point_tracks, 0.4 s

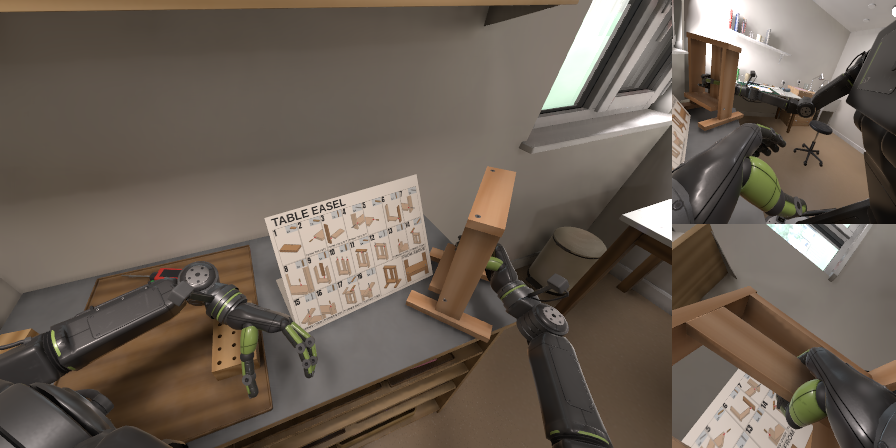R 303 46 660, -83 -42 37, 56 -58 59, 0, tips 15 42 119, 21 58 122, 5 45 120, -12 49 115, -27 96 106. L -89 250 441, 32 91 -26, -95 32 -5, 79, tips 15 0 125, 21 -93 126, 4 -94 126, -12 -94 122, -27 -95 107. Base. Head 22 40. Camera 637, 0 -76 -64
0: (512.5, 265.4, 0.615)
1: (458.4, 244.5, 0.654)
2: (460.8, 239.4, 0.666)
3: (0.015, 0.042, 0.119)
4: (0.021, 0.058, 0.122)
5: (0.005, 0.045, 0.120)
6: (-0.012, 0.049, 0.115)
7: (-0.027, 0.096, 0.106)
10: (261.5, 304.0, 0.472)
11: (250.8, 387.5, 0.439)
12: (308.9, 366.4, 0.444)
13: (0.015, 0.000, 0.125)
14: (0.021, -0.093, 0.126)
15: (0.004, -0.094, 0.126)
16: (-0.012, -0.094, 0.122)
17: (-0.027, -0.095, 0.107)
base: (0.000, 0.000, 0.000)
head: (0.383, 0.697)

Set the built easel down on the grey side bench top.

0: (504.2, 265.0, 0.625)
1: (451.5, 244.0, 0.665)
2: (454.1, 239.0, 0.676)
3: (0.017, 0.065, 0.109)
4: (0.020, 0.047, 0.119)
5: (0.005, 0.041, 0.117)
6: (-0.012, 0.048, 0.115)
7: (-0.027, 0.086, 0.110)
10: (261.2, 304.1, 0.472)
11: (250.6, 387.7, 0.439)
12: (308.6, 366.7, 0.444)
13: (0.015, 0.001, 0.125)
15: (0.004, -0.093, 0.126)
16: (-0.012, -0.093, 0.121)
17: (-0.027, -0.094, 0.107)
